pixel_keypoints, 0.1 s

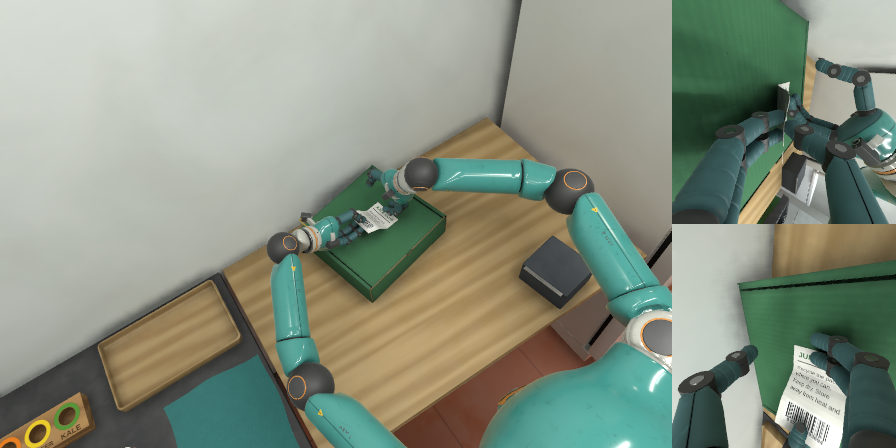R 114 -75 1329, -29 13 95, 64 76 9, 58, tips 0 -38 146, 12 37 147, -12 37 146. L 58 -4 1282, 74 -24 62, 26 -75 -60, 0, tips 0 8 146, 12 -7 147, -12 -6 146. Base. Camera 1189, -15 -54 -83

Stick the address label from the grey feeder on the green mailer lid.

R562442501533436501554474502t500500500i500500500m500503500 L486515499524490498521502501t500503500i500497500m500496500
